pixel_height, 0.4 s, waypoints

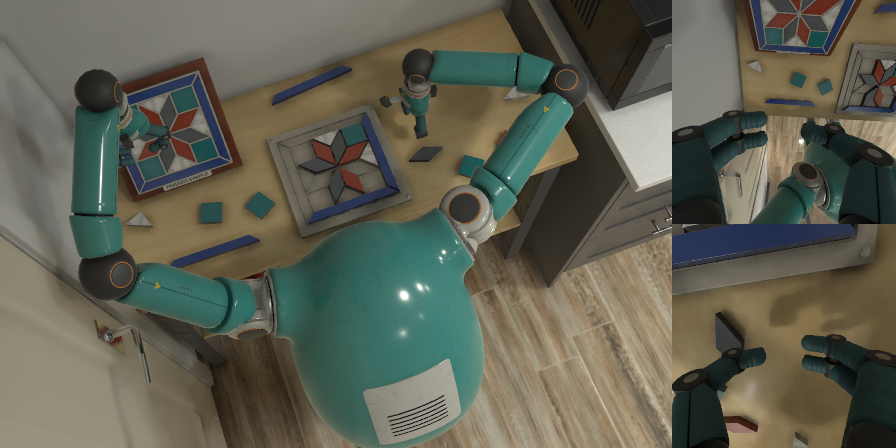R 87 1606 883, -1 100 -1, -25 1 97, 35, tips 0 -26 129, 12 25 131, -12 26 131. L -454 1281 650, 0 100 1, 94 0 34, 32, tips 0 25 129, 12 -24 131, -12 -24 131. Base. Camera 1649, -6 93 36, 100 6 0

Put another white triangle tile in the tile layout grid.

R474093043501507499501t500500500i500500500m500500500 L141153368500500500499t500500500i500500500m500500500
